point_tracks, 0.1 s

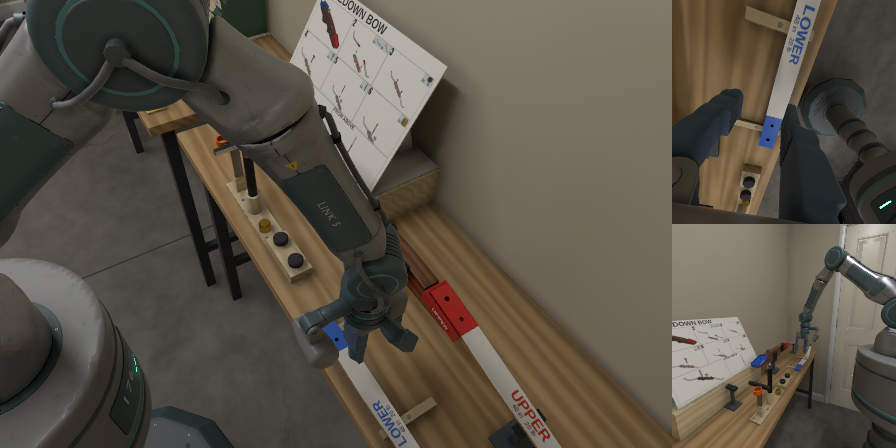R 37 203 793, -4 64 77, -85 38 -36, 50. Base. Camera 843, 3 -65 -76
0: (363.9, 312.1, 0.701)
1: (375.9, 339.2, 0.806)
2: (339.4, 360.0, 0.781)
base: (0.000, 0.000, 0.000)

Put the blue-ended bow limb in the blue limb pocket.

0: (352.7, 321.9, 0.733)
1: (365.8, 347.9, 0.836)
2: (330.4, 368.1, 0.811)
